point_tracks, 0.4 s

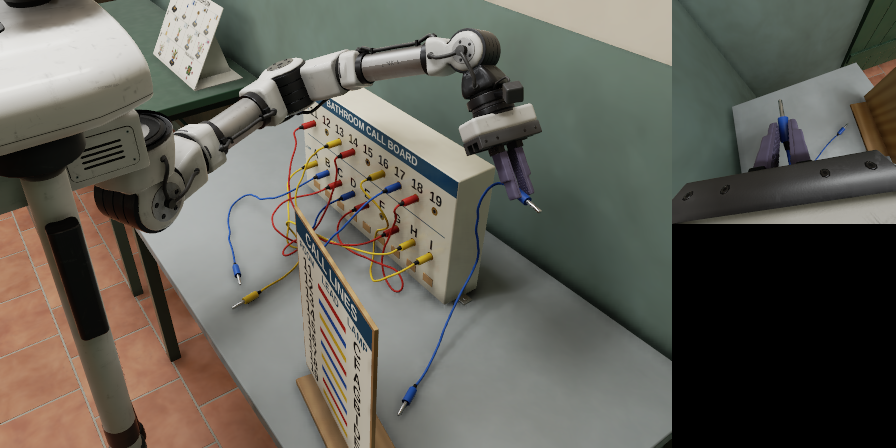R 279 -52 928, 31 95 -4, -90 28 -34, 13. Base. Camera 885, -2 -80 -60
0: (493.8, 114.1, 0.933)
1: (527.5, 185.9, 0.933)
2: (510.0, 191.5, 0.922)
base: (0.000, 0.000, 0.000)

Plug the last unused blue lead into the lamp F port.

0: (494.0, 114.1, 0.933)
1: (524.2, 186.9, 0.932)
2: (513.6, 190.3, 0.925)
base: (-0.013, 0.003, 0.000)
